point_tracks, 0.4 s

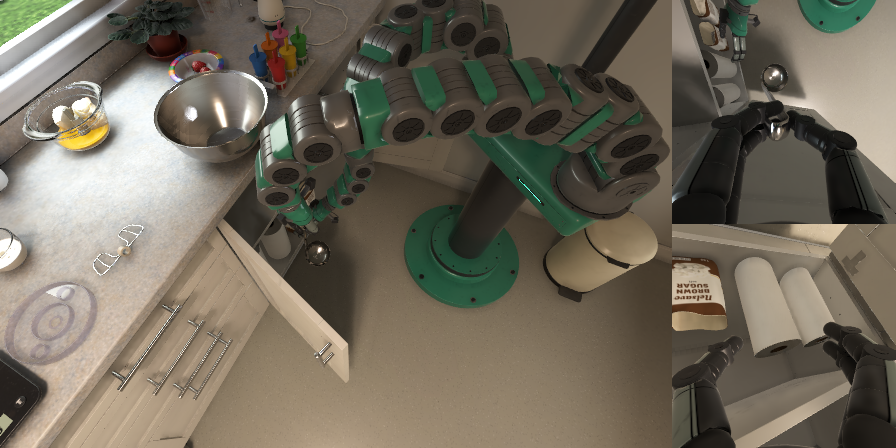R -135 -1 1321, -70 47 54, -9 69 -72, 90, tips 0 -55 146, 12 51 147, -12 52 146. L -78 10 866, 16 40 90, 79 49 -36, 0, tips 0 9 144, 12 -8 145, -12 -9 146. Camera 1395, -4 -50 -87
0: (321.3, 207.4, 1.256)
1: (302.7, 213.3, 1.360)
2: (298.1, 232.7, 1.281)
3: (0.000, -0.055, 0.146)
4: (0.012, 0.051, 0.147)
5: (-0.012, 0.052, 0.146)
10: (291.3, 205.9, 0.758)
11: (307.5, 228.7, 0.862)
12: (301.5, 224.8, 0.870)
13: (0.000, 0.009, 0.144)
14: (0.012, -0.008, 0.145)
15: (-0.012, -0.009, 0.146)

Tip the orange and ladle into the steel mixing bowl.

0: (326.7, 199.1, 1.195)
1: (310.3, 216.6, 1.286)
2: (301.7, 224.0, 1.213)
3: (0.000, -0.044, 0.145)
4: (0.012, 0.032, 0.146)
5: (-0.012, 0.034, 0.147)
10: (291.4, 206.1, 0.757)
11: (307.5, 228.8, 0.862)
12: (301.6, 224.9, 0.869)
13: (0.000, -0.001, 0.140)
14: (0.012, -0.001, 0.142)
15: (-0.012, -0.004, 0.144)
